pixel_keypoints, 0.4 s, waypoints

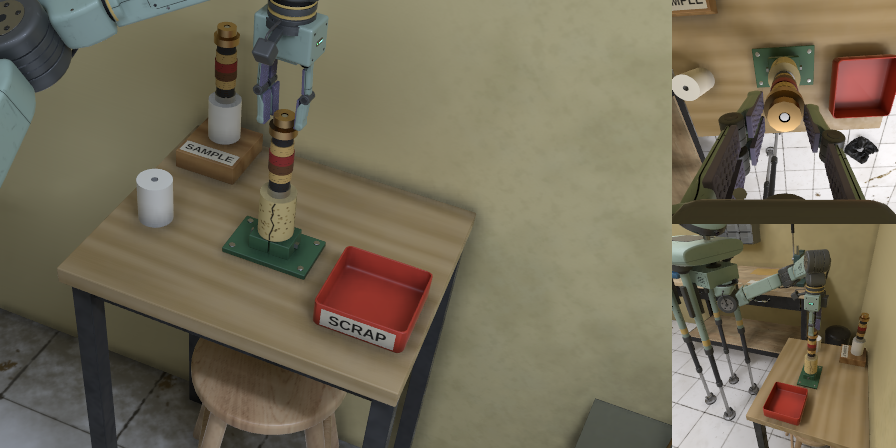R -71 -157 1216, -10 76 64, 90 34 -26, 38. Camera 920, 10 -76 -64

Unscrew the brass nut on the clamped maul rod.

R455214500443318506454344494
